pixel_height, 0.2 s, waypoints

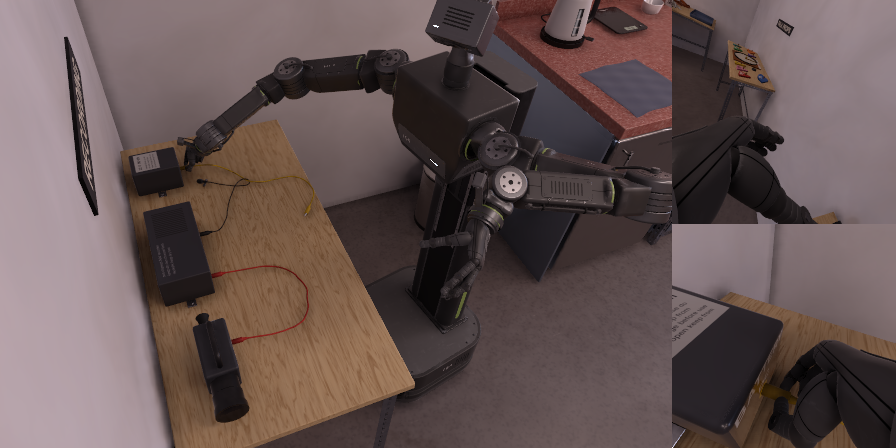R -442 1138 1290, -39 88 -29, -31 17 94, 1, tips 14 29 90, 15 47 93, 6 38 53, -9 36 47, -18 35 43. L 200 743 595, -90 38 -22, -30 -16 94, 81, tips 13 10 103, 18 -89 104, 3 -89 105, -11 -90 102, -24 -88 86. Base. Camera 1168, 2 73 68, 100 -3 0

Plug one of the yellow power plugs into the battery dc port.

R185168030500500500499t501505498i501494497m500500499r500500500l500500499 L435266424500500500500 B500500500
